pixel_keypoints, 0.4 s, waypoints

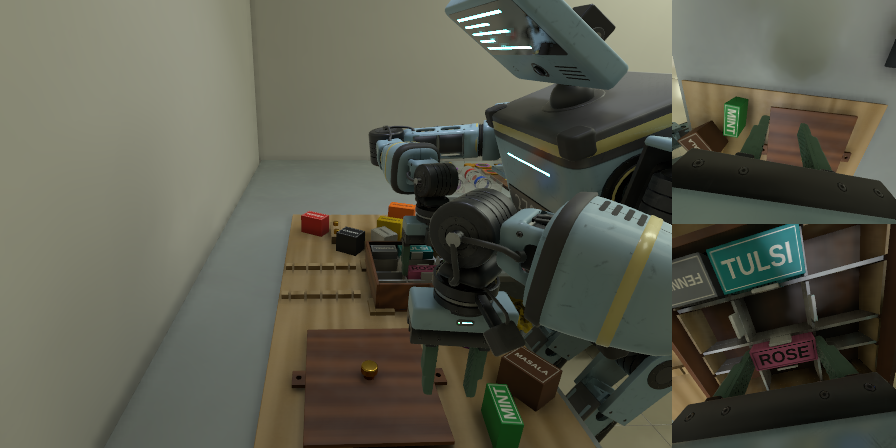R 201 102 910, -2 93 38, 100 1 3, 80. L 138 195 495, -2 92 38, -100 -4 6, 40. Base. Camera 511, 2 -92 -39

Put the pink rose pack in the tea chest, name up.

R593492500563566499612566501 L624611500
